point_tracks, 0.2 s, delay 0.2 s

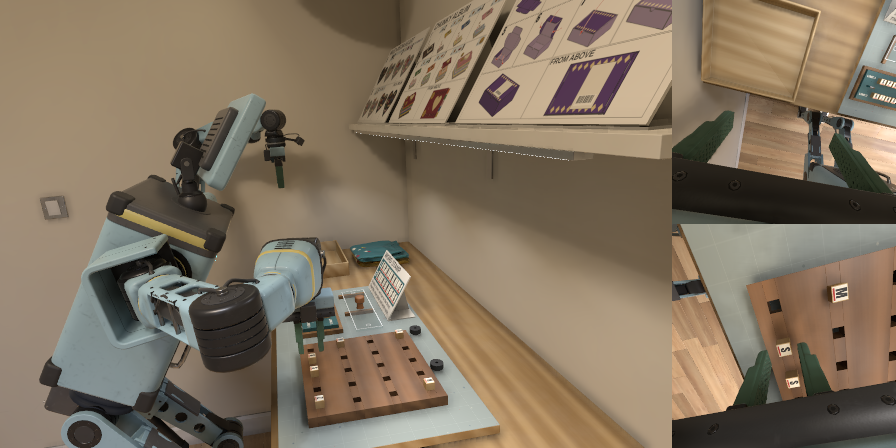R -54 264 931, 7 97 24, 99 -10 12, 32. L -191 -144 1482, 8 97 24, 16 23 -96, 110. Base. Camera 554, -8 -97 -24
0: (305.0, 293.4, 0.902)
1: (298.0, 346.5, 0.928)
2: (321.8, 343.3, 0.934)
10: (275.6, 146.0, 1.453)
11: (280.2, 183.8, 1.419)
12: (278.8, 178.8, 1.544)
base: (0.000, 0.000, 0.000)

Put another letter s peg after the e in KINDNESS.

0: (306.0, 302.5, 0.907)
1: (299.0, 355.2, 0.932)
2: (322.6, 351.8, 0.939)
10: (275.6, 146.0, 1.453)
11: (280.2, 183.8, 1.419)
12: (278.9, 178.8, 1.544)
